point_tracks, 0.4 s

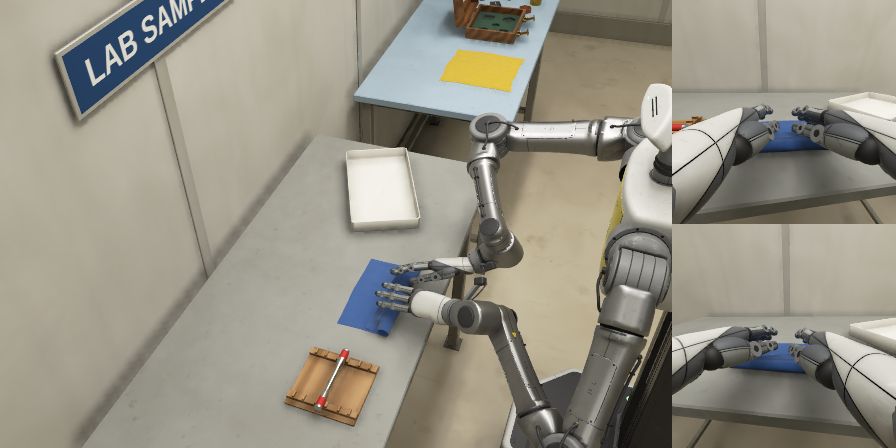R 232 193 1707, -43 89 18, -83 -46 30, 39, tips 30 105 101, 29 155 105, 5 165 110, -19 156 105. L 221 196 1702, 4 16 99, 96 25 -8, 39, tips 30 -104 101, 29 -155 104, 4 -165 110, -19 -157 105. Base. Camera 1305, -5 -75 -66
0: (448.0, 257.7, 1.686)
1: (436.6, 304.9, 1.698)
2: (416.3, 293.3, 1.716)
3: (0.030, 0.105, 0.101)
4: (0.029, 0.155, 0.105)
5: (0.005, 0.165, 0.110)
6: (-0.019, 0.156, 0.105)
10: (426.9, 298.3, 1.583)
11: (433.7, 303.5, 1.699)
12: (410.8, 297.4, 1.704)
13: (0.030, -0.104, 0.101)
14: (0.029, -0.155, 0.104)
15: (0.004, -0.165, 0.110)
16: (-0.019, -0.157, 0.105)
base: (0.000, 0.000, 0.000)

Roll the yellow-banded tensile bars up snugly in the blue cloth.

0: (444.8, 265.3, 1.706)
1: (431.9, 311.9, 1.713)
2: (412.0, 299.8, 1.731)
3: (0.030, 0.104, 0.102)
5: (0.004, 0.166, 0.110)
6: (-0.019, 0.156, 0.106)
10: (426.6, 306.0, 1.605)
11: (432.8, 307.5, 1.723)
12: (410.2, 301.6, 1.726)
16: (-0.019, -0.156, 0.105)
